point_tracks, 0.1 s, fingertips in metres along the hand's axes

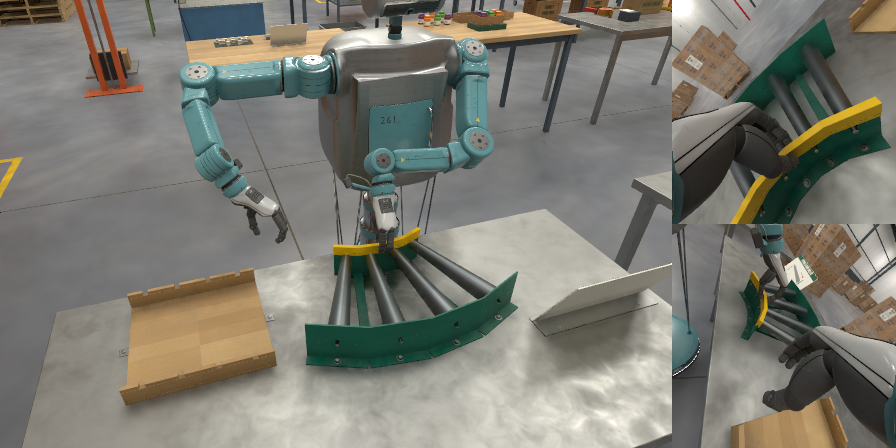R -172 24 1164, 4 79 61, 93 19 -32, 50, tips 15 14 124, 21 79 125, 4 80 125. L 122 59 1229, -1 80 60, -24 -58 78, 11, tips 16 -32 124, 21 -58 125, 7 -58 125. Base. Camera 837, -2 -82 -57
0: (260.5, 193.0, 1.091)
1: (255.2, 229.5, 1.175)
2: (279.5, 235.0, 1.153)
3 thumb: (0.015, 0.014, 0.124)
4 index: (0.021, 0.079, 0.125)
5 middle: (0.004, 0.080, 0.125)
10: (383.6, 208.1, 1.157)
11: (378.6, 241.4, 1.241)
12: (382.3, 248.5, 1.217)
13 thumb: (0.016, -0.032, 0.124)
14 index: (0.021, -0.058, 0.125)
15 middle: (0.007, -0.058, 0.125)
base: (0.000, 0.000, 0.000)

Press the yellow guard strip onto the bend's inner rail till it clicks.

0: (260.5, 193.1, 1.091)
1: (255.2, 229.6, 1.175)
2: (279.5, 235.1, 1.153)
4 index: (0.021, 0.080, 0.125)
10: (383.7, 208.2, 1.157)
11: (378.3, 240.7, 1.244)
12: (382.8, 249.3, 1.215)
13 thumb: (0.016, -0.030, 0.124)
14 index: (0.021, -0.063, 0.125)
15 middle: (0.005, -0.062, 0.125)
